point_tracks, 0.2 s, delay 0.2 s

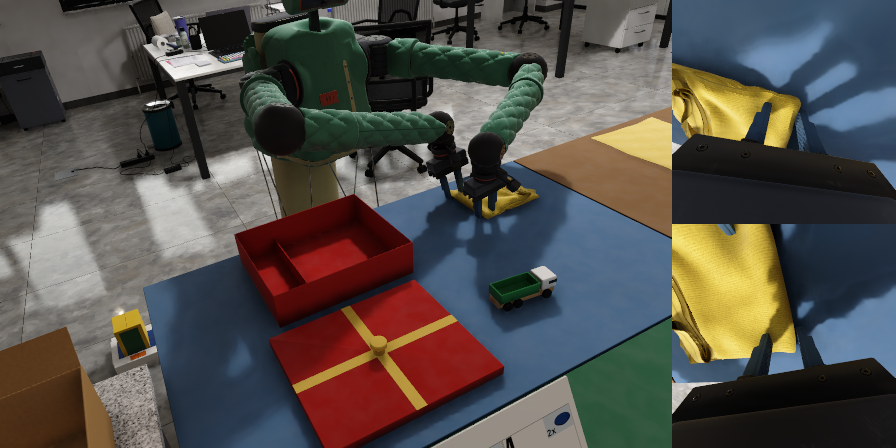R 352 -97 1481, 32 83 46, -87 45 -21, 35. L 412 -40 1378, 19 70 69, -86 45 -22, 35. Camera 761, -10 -84 -53
0: (444.3, 154.3, 1.426)
1: (460.8, 186.3, 1.487)
2: (445.7, 194.4, 1.475)
10: (484.7, 175.7, 1.295)
11: (475.9, 213.1, 1.372)
12: (491.8, 204.2, 1.384)

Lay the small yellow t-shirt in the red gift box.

0: (445.3, 153.9, 1.429)
1: (460.4, 186.5, 1.488)
2: (448.0, 193.1, 1.478)
10: (485.9, 175.9, 1.296)
11: (478.3, 212.4, 1.375)
12: (491.5, 205.1, 1.385)
